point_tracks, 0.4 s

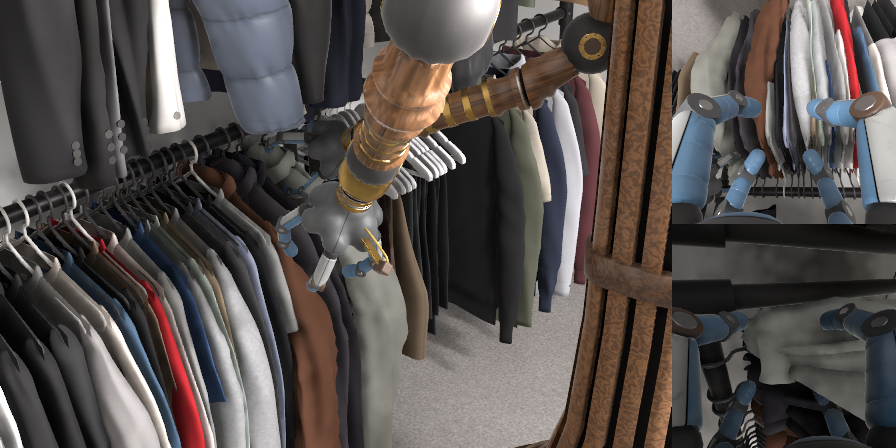R -91 -139 1834, -68 17 71, -17 91 -38, 118, tips 0 -69 179, 69 0 179, 0 69 179, -68 0 179. L -25 58 1380, -28 54 79, -22 76 -61, 79, tips 0 50 179, 50 0 179, 0 -49 179, -50 0 179. Camera 1636, -5 -90 -43
0: (330.6, 148.0, 1.749)
1: (300.0, 134.1, 1.861)
2: (288.2, 188.3, 1.808)
3: (0.000, -0.069, 0.179)
4: (0.069, 0.000, 0.179)
5: (0.000, 0.069, 0.179)
6: (-0.068, 0.000, 0.179)
10: (340.8, 218.6, 1.285)
11: (313.0, 281.8, 1.349)
12: (327.0, 235.0, 1.410)
13: (0.000, 0.050, 0.179)
14: (0.050, 0.000, 0.179)
15: (0.000, -0.049, 0.179)
16: (-0.050, 0.000, 0.179)

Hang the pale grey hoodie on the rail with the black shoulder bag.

0: (327.2, 148.7, 1.756)
1: (296.9, 134.8, 1.868)
2: (285.0, 189.0, 1.814)
4: (0.068, 0.000, 0.179)
6: (-0.069, 0.000, 0.179)
10: (340.7, 218.6, 1.285)
11: (313.0, 282.0, 1.349)
12: (327.0, 234.9, 1.410)
15: (0.000, -0.050, 0.179)
